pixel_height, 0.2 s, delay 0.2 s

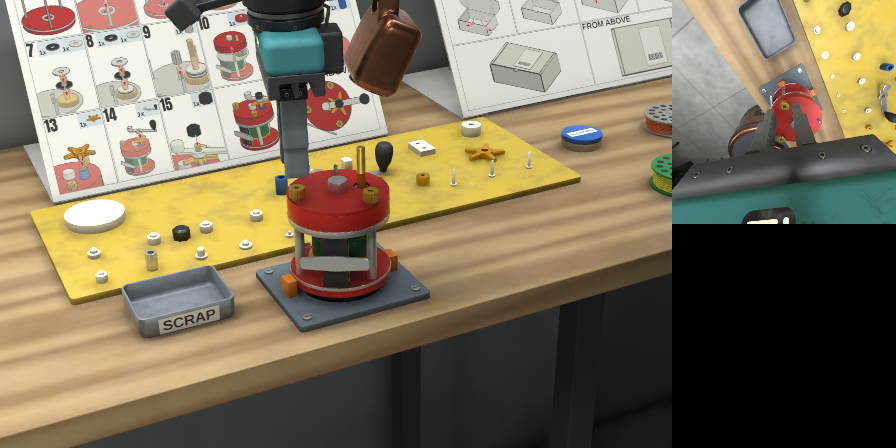R -48 371 863, 1 100 0, -16 0 99, 23. Base. Camera 515, -1 45 89, 100 3 0

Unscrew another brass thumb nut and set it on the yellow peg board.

R295183117500500501500 B500500500
